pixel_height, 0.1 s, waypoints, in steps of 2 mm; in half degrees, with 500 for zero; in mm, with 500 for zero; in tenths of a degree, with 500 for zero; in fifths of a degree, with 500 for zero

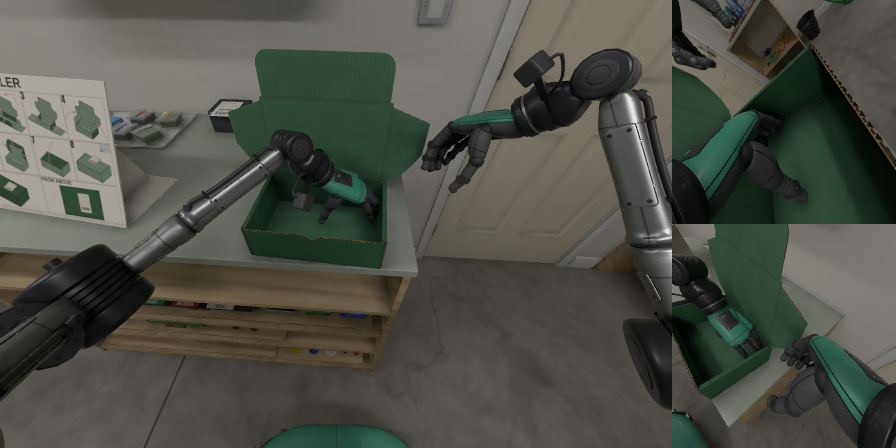R 192 274 383, -35 92 -17, -37 3 93, 57, tips 15 11 124, 21 83 125, 4 82 125, -13 84 121, -28 86 109. L 26 415 408, -2 99 16, -100 -1 -6, 96, tips 15 12 123, 21 -105 124, 4 -106 125, -13 -107 122, -28 -104 102. Base. Head 0 39. Camera 1292, 0 73 69, 100 0 0

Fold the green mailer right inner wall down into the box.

R440173509500500500501t500500500i500500500m500499500r500500500l500500500 L353215438501494500499t500499500i500498500m500500500r500500500l499500501 B500500500
